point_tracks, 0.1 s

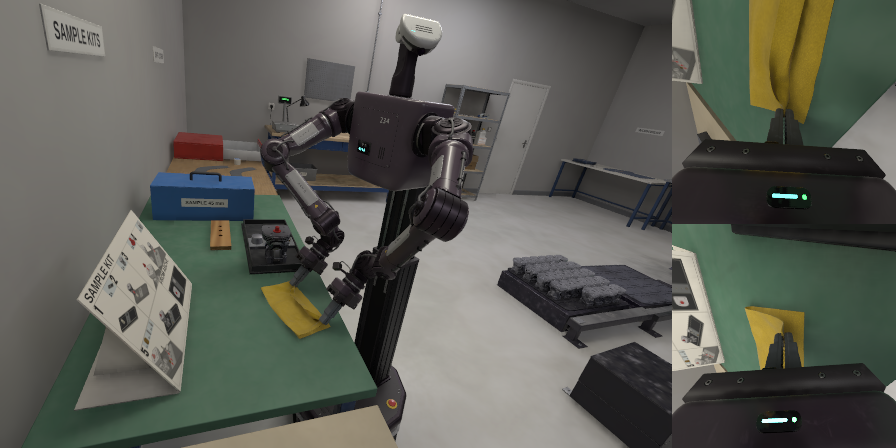R -143 201 1126, -63 77 -7, 53 50 69, 2. L -33 283 972, -62 78 -8, 53 50 69, 2. Base. Camera 661, 14 -91 -38
0: (315.5, 254.3, 1.135)
1: (291.4, 280.3, 1.119)
2: (295.4, 282.7, 1.134)
10: (349.0, 286.3, 0.981)
11: (326.0, 319.5, 0.980)
12: (321.8, 317.2, 0.964)
base: (0.000, 0.000, 0.000)

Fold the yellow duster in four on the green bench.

0: (315.5, 254.3, 1.135)
1: (290.3, 279.6, 1.114)
2: (296.6, 283.4, 1.139)
10: (349.0, 286.3, 0.981)
11: (327.1, 320.1, 0.984)
12: (320.5, 316.5, 0.960)
